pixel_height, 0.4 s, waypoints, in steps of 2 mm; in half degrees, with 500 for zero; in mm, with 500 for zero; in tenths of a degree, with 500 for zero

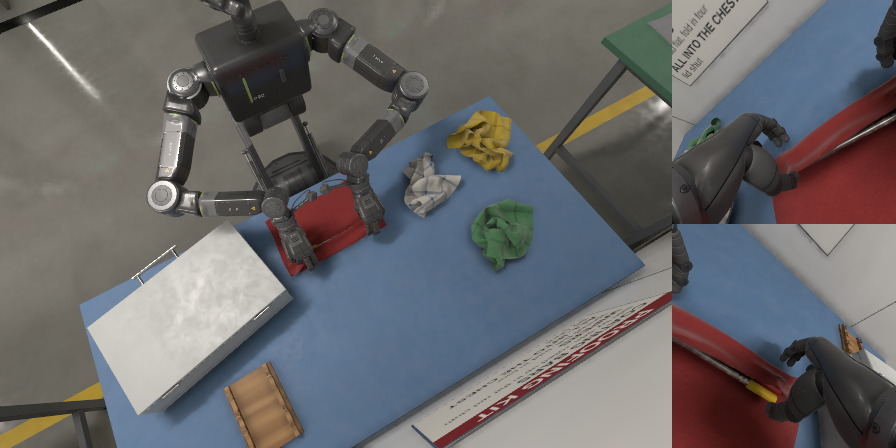R -163 1129 364, 1 100 -2, 47 -3 -88, 67, tips 15 6 124, 24 88 125, 6 87 125, -10 41 66, -22 40 59. L 25 1129 464, 1 100 -2, -47 3 88, 47, tips 15 -16 124, 23 -77 125, 6 -78 125, -9 -40 66, -21 -39 59. Base. Camera 2019, -6 92 38, 100 6 0

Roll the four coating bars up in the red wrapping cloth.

R300243463471500485501t500500500i500500500m500499500l500500500 L361211463472500484501t500500500i500500500m500500500r500500500l500500500 B500500500
